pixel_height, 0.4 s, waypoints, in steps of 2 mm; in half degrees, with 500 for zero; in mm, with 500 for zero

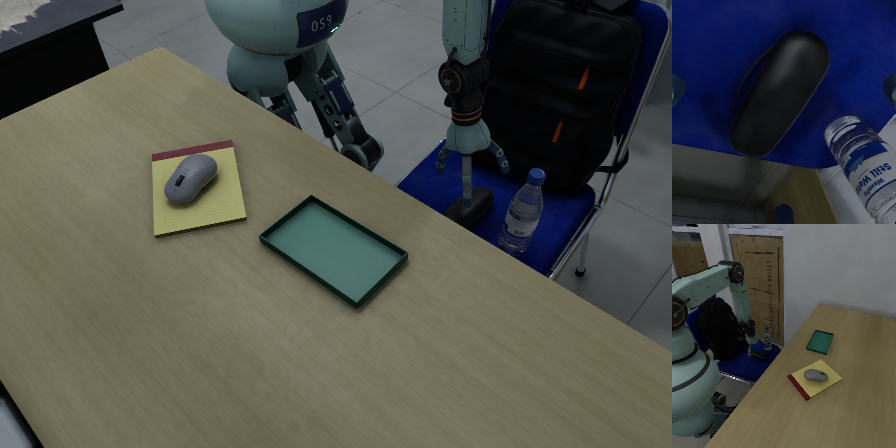R 262 849 929, 16 98 -15, 70 -22 -68, 142, tips 0 -82 146, 71 41 147, -71 41 147. Camera 1409, -3 73 69, 100 4 0

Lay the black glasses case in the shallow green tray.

R471186270500501499500t500500500i500500500m500500499
